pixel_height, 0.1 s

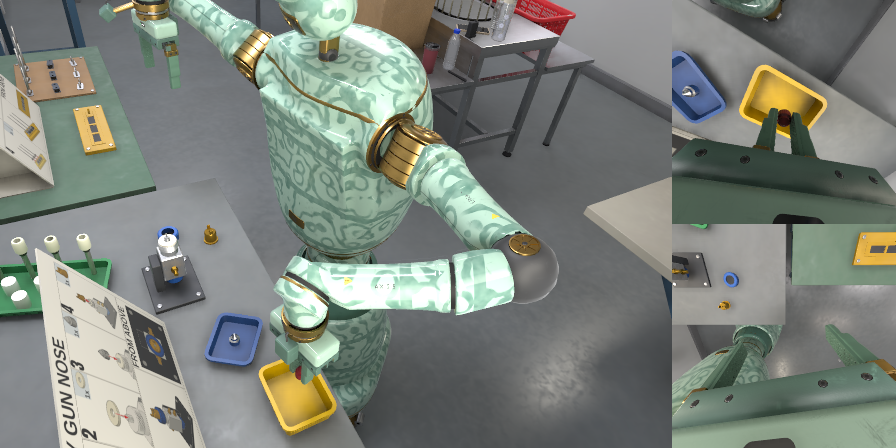R -336 507 1033, 1 100 0, -65 1 76, 110. L 7 735 458, 0 100 0, 69 0 -72, 19. Base. Camera 821, 6 66 75, 100 -9 0

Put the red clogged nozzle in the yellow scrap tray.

L300371081500501500481 B500500500
